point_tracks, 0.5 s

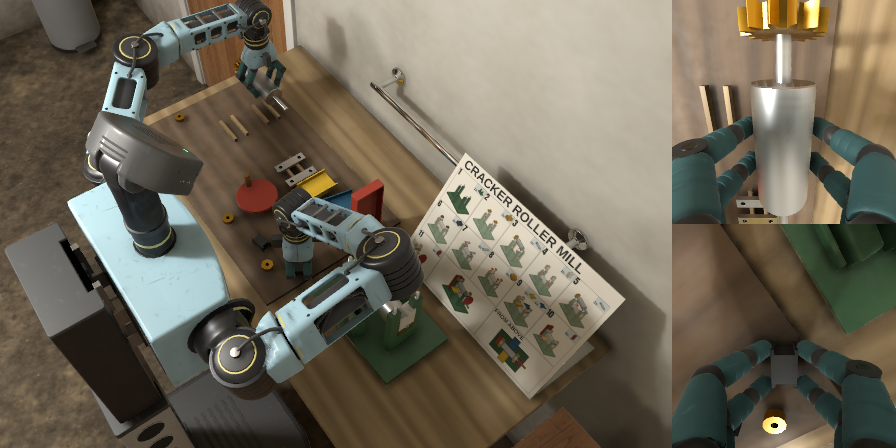R -80 96 1481, 0 57 82, 2 82 -57, 21, tips 19 -18 132, 19 19 131, -19 19 131, -19 -19 131. L -189 -360 1695, 1 57 82, 81 -49 33, 42, tips 19 28 130, 19 -30 131, -19 -30 131, -19 29 131. Base. Camera 2119, -1 -57 -82
0: (296.4, 236.2, 1.382)
1: (299.3, 258.0, 1.492)
2: (299.1, 273.5, 1.469)
3: (0.019, -0.018, 0.132)
4: (0.019, 0.019, 0.131)
5: (-0.019, 0.019, 0.131)
6: (-0.019, -0.019, 0.131)
10: (256.7, 46.0, 1.597)
11: (271.9, 78.0, 1.705)
12: (251.3, 88.1, 1.685)
13: (0.019, 0.028, 0.130)
14: (0.019, -0.030, 0.131)
15: (-0.019, -0.030, 0.131)
16: (-0.019, 0.029, 0.131)
base: (0.000, 0.000, 0.000)

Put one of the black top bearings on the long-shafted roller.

0: (295.9, 232.7, 1.369)
1: (298.8, 258.5, 1.474)
2: (298.7, 266.8, 1.462)
3: (0.019, 0.004, 0.121)
4: (0.019, -0.014, 0.112)
5: (-0.019, -0.013, 0.114)
6: (-0.019, 0.012, 0.114)
10: (256.4, 44.3, 1.590)
11: (269.1, 77.6, 1.697)
12: (253.5, 85.3, 1.681)
13: (0.019, 0.001, 0.119)
14: (0.019, 0.014, 0.109)
15: (-0.019, 0.014, 0.109)
16: (-0.019, -0.014, 0.109)
